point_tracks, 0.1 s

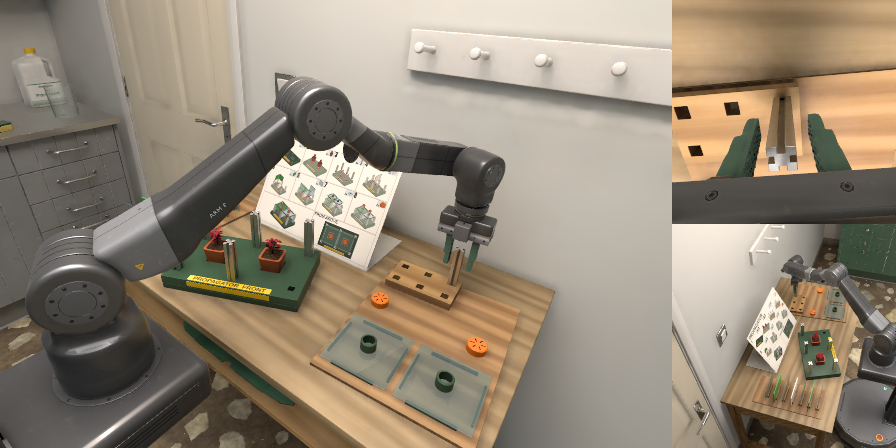R 281 85 893, -4 87 50, 84 30 -45, 42. Base. Camera 600, 4 -87 -50
0: (468.2, 214.2, 0.833)
1: (444.3, 255.6, 0.907)
2: (470.7, 264.7, 0.879)
base: (0.000, 0.000, 0.000)

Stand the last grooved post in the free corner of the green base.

0: (468.1, 213.8, 0.833)
1: (452.7, 258.2, 0.898)
2: (462.0, 261.4, 0.888)
